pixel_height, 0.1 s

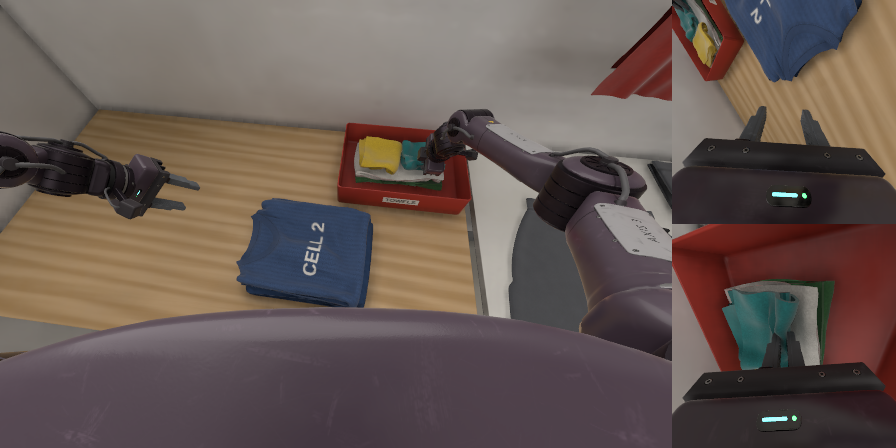R 292 677 576, 5 91 40, -11 41 -91, 9. L -337 496 333, 41 85 34, -65 53 -54, 50. Base. Head 0 62. Camera 746, 0 88 47, 100 0 0

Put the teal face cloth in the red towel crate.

R424164065496500501496 L185195249500500500500 B500500500
